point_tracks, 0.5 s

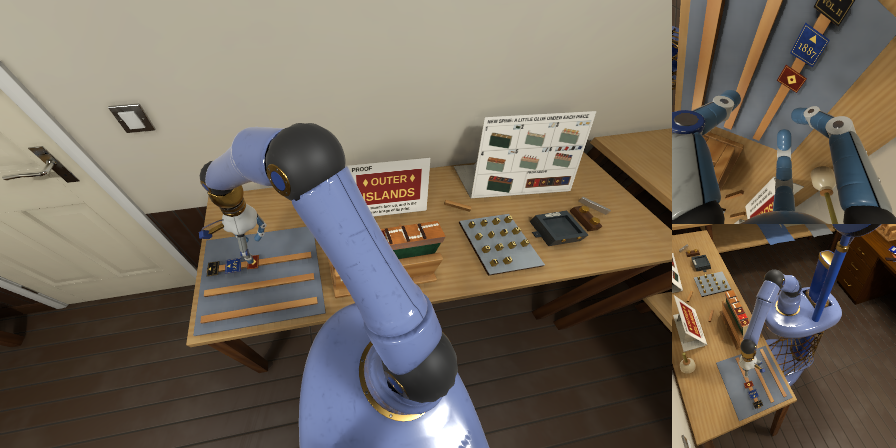R -249 49 769, 1 60 80, -15 -79 59, 50, tips 0 -62 147, 16 9 147, -16 10 147. Base. Head -10 54. Camera 1596, 0 -59 -81
0: (237.0, 214.4, 0.672)
1: (249.3, 250.2, 0.748)
2: (250.3, 230.2, 0.790)
3: (0.000, -0.062, 0.147)
4: (0.016, 0.009, 0.147)
5: (-0.016, 0.010, 0.147)
base: (0.000, 0.000, 0.000)
head: (-0.176, 0.941)

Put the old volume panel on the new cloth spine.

0: (203.0, 226.8, 0.721)
1: (217.6, 259.2, 0.797)
2: (219.9, 240.0, 0.838)
3: (0.000, -0.061, 0.147)
